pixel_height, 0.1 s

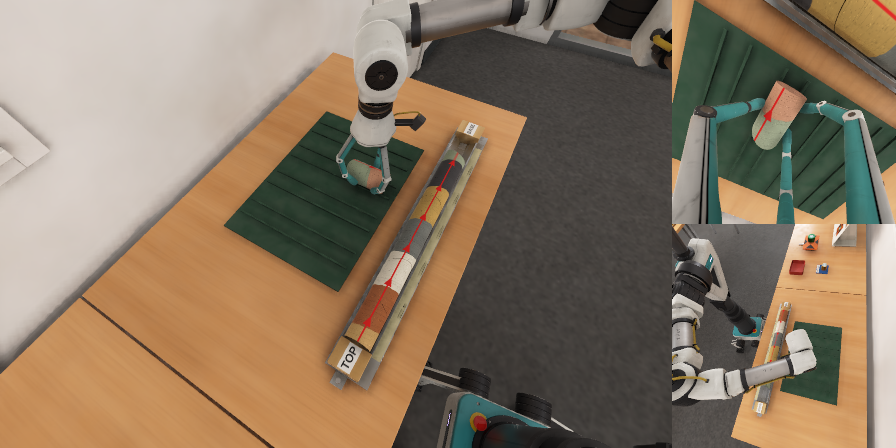R 70 559 449, 2 100 3, -51 4 -86, 53, tips 0 -38 200, 23 19 200, -24 20 200. Base. Camera 584, -1 86 51, 100 1 0

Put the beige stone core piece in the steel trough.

R367178022523500488485t500524495i502486499m498486499 B500500500
